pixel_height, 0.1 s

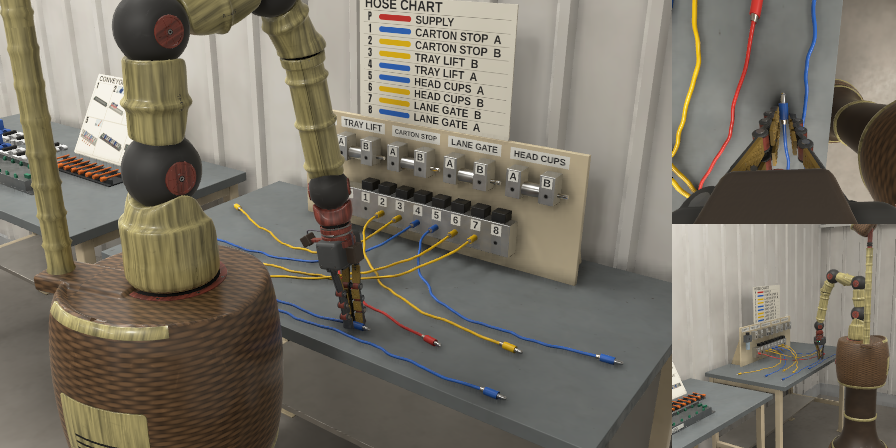R 16 781 1380, 14 99 -10, -56 0 -83, 14. Base. Camera 805, -1 38 92, 100 2 0

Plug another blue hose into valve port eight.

R355304049500495500486 B500500500
